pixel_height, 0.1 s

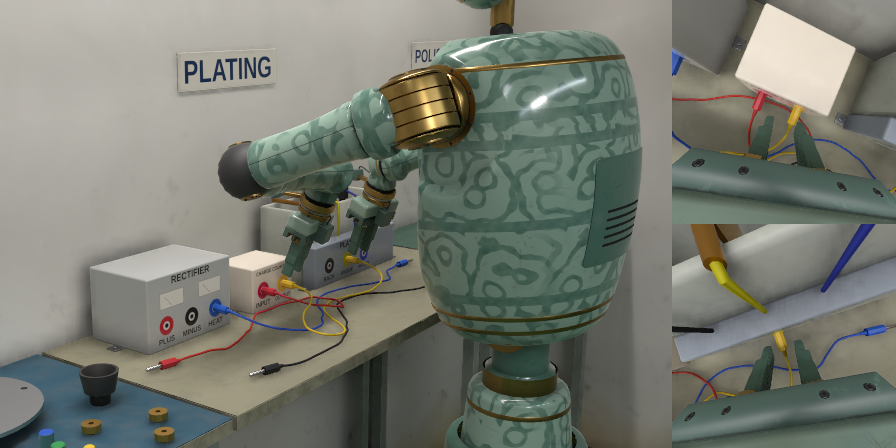R 55 503 1983, -28 93 24, 66 1 75, 30. L -80 493 1776, -34 93 16, 41 0 91, 30. Base. Camera 578, 0 22 97, 100 -1 0

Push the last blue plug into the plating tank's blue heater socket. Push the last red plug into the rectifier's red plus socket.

R365237093496521499500 L279266098500480498500 B500500500
